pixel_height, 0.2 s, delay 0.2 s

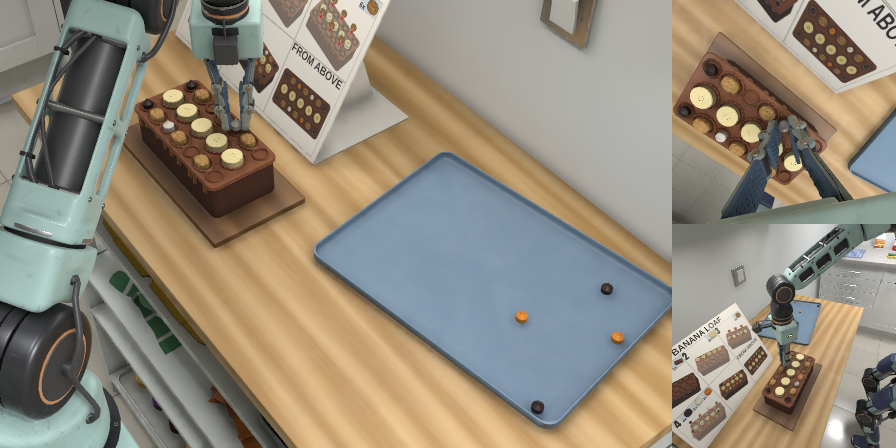R -146 955 1135, 0 100 0, 100 0 2, 15. Base. Camera 1066, 0 72 69, 100 0 0

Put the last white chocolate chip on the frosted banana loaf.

R234117105500500500497 B500500500
